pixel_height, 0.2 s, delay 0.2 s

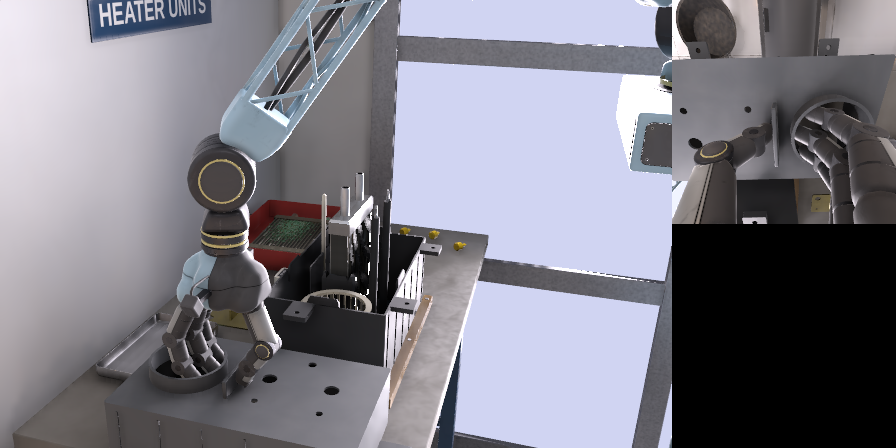R -138 522 830, -1 100 0, -93 -1 36, 22, tips 0 -24 175, 30 35 177, 0 21 177, -30 33 177. Base. Camera 651, 1 35 94, 100 -2 0

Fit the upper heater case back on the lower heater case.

R225305222500500500485t500532484i500483496m500483493r500483495 B500500500
